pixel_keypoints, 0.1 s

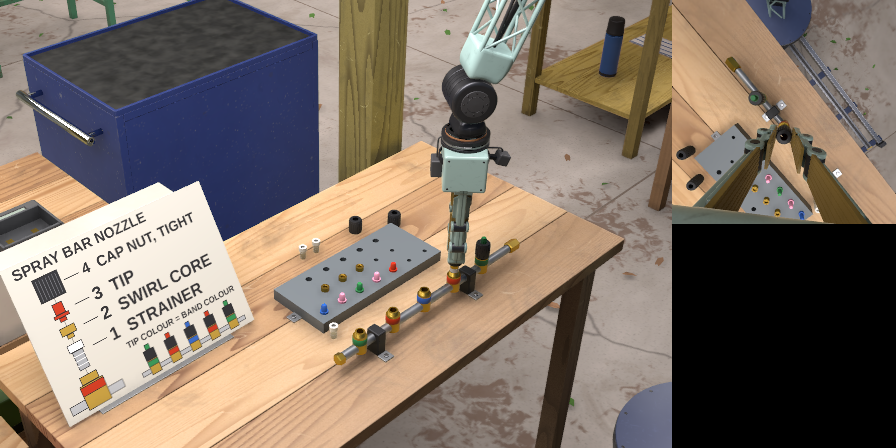R 240 45 1894, 0 82 57, -6 57 -82, 29. Base. Camera 1248, 0 -82 -57

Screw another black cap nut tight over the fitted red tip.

R623464503618531501618548505 B500500500
